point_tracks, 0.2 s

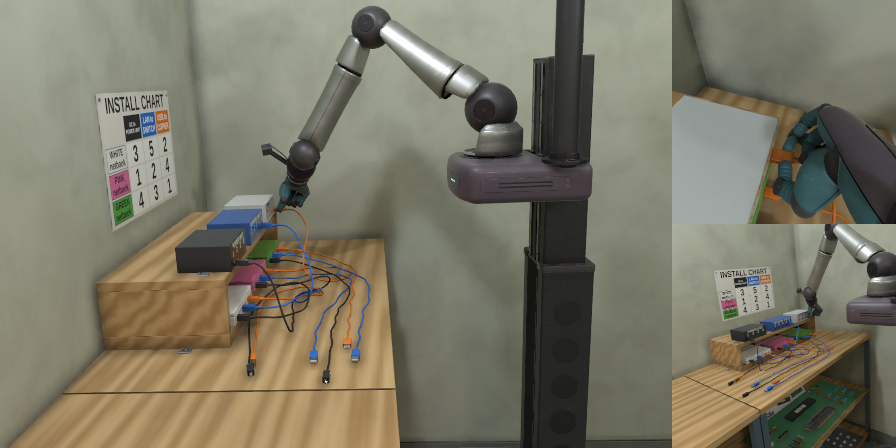R -161 -34 1748, -41 86 30, 15 -26 95, 3, tips 15 36 105, 18 63 108, 6 45 63, -10 43 56, -22 41 51. Base. Camera 496, -5 -97 -22
0: (294.6, 173.2, 1.713)
1: (276.8, 211.9, 1.737)
2: (278.7, 209.9, 1.759)
3: (0.015, 0.036, 0.105)
4: (0.018, 0.063, 0.108)
5: (0.006, 0.045, 0.063)
6: (-0.010, 0.043, 0.056)
7: (-0.022, 0.041, 0.051)
base: (0.000, 0.000, 0.000)

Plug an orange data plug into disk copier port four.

0: (291.4, 173.1, 1.711)
1: (273.8, 211.7, 1.737)
2: (275.6, 210.0, 1.756)
3: (0.022, 0.063, 0.086)
4: (0.026, 0.031, 0.084)
5: (0.006, 0.045, 0.062)
6: (-0.011, 0.042, 0.056)
7: (-0.021, 0.041, 0.051)
